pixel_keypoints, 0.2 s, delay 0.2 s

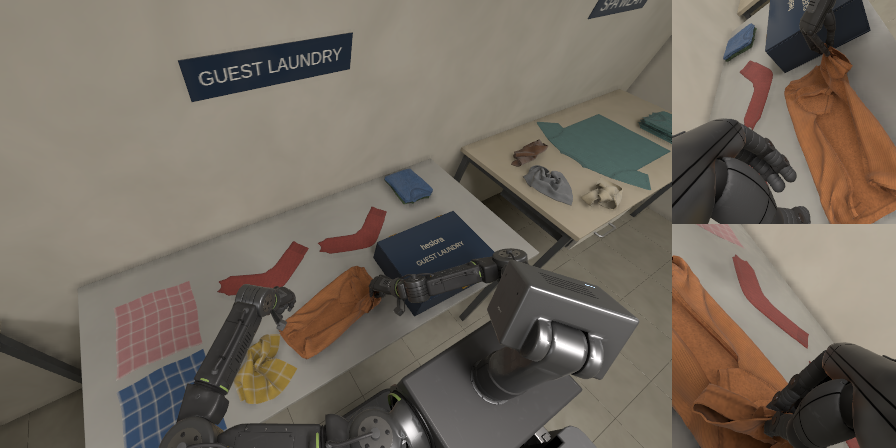R 136 255 1097, -16 57 81, -81 -55 22, 0, tips 13 34 105, 18 44 106, 3 40 106, -11 38 102, -24 40 92. L -151 259 898, -12 72 69, -53 54 -65, 22, tips 13 -22 104, 18 -56 105, 3 -56 105, -11 -57 102, -23 -59 92. Base. Camera 1116, 5 -64 -77

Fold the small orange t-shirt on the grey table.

R561604490549620495544614494t508543467i496473484m503485490r500500500l500501500 L448595500442639497453620503t500500500i500500500m500500500r500500500l500500500 B500500500
